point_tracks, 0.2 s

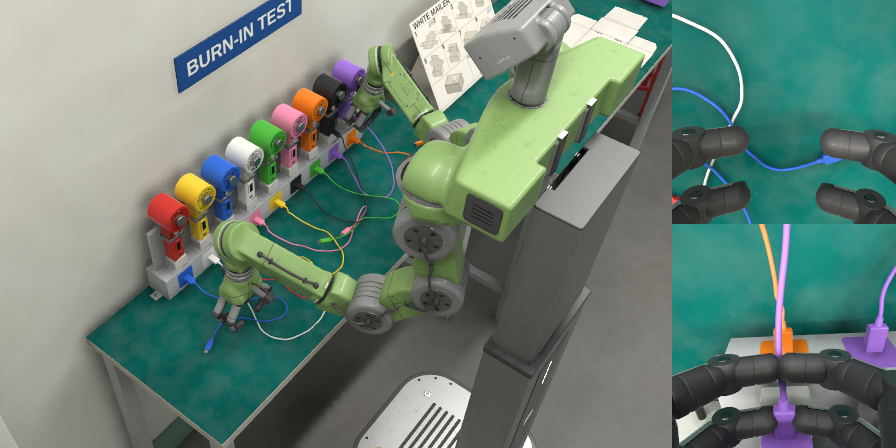R 68 -287 2230, -22 55 80, -63 55 -55, 0, tips 18 -8 129, 18 5 128, -18 12 131, -18 -12 131. L -208 204 1747, -3 68 73, -61 57 -55, 38, tips 18 27 131, 18 -27 131, -18 -27 130, -18 27 130. Base. Camera 1531, 3 -68 -73
0: (369.1, 94.5, 2.134)
1: (360.8, 121.5, 2.236)
2: (356.5, 124.8, 2.225)
3: (0.018, -0.008, 0.129)
4: (0.018, 0.005, 0.128)
5: (-0.018, 0.012, 0.131)
6: (-0.018, -0.012, 0.131)
10: (239.5, 280.1, 1.659)
11: (233.8, 321.7, 1.731)
12: (251.2, 305.4, 1.763)
13: (0.018, 0.027, 0.131)
14: (0.018, -0.027, 0.131)
15: (-0.018, -0.027, 0.130)
16: (-0.018, 0.027, 0.130)
base: (0.000, 0.000, 0.000)

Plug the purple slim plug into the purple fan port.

0: (365.5, 92.3, 2.137)
1: (357.4, 119.1, 2.239)
2: (353.2, 122.5, 2.228)
3: (0.018, 0.011, 0.114)
4: (0.018, -0.022, 0.104)
5: (-0.018, -0.023, 0.101)
6: (-0.018, 0.023, 0.101)
10: (239.2, 280.1, 1.660)
11: (233.6, 321.7, 1.732)
12: (251.1, 305.3, 1.764)
13: (0.019, 0.028, 0.131)
15: (-0.018, -0.028, 0.130)
16: (-0.018, 0.028, 0.130)
